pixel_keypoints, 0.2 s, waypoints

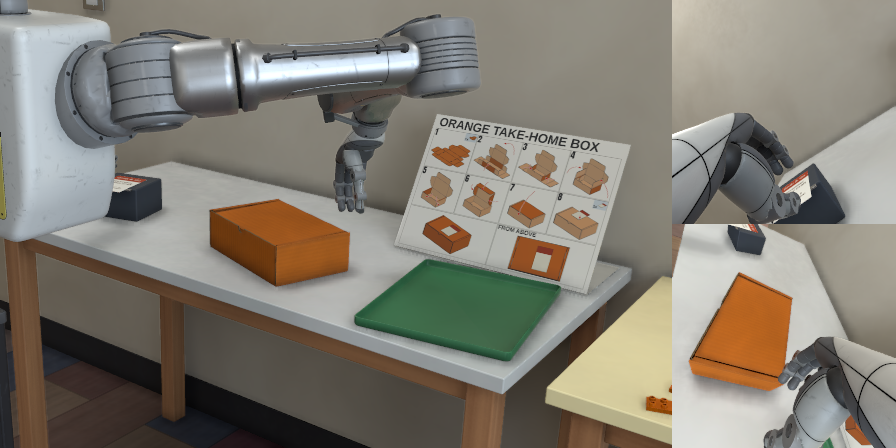R 29 -36 1679, 2 100 7, -27 -6 96, 59, tips 12 13 134, 25 88 135, 7 89 135, -12 89 131. L -487 -110 1911, 23 51 83, -31 85 -43, 30, tips 15 -28 134, 25 -74 135, 7 -74 135, -11 -74 132. Base. Camera 1394, 4 -95 -31

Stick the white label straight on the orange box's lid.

R513372500521471498509468502t499500500i500500500m500500500r500500500 L230375504252437506262403506t500500500i500500500m500500500 B500500500
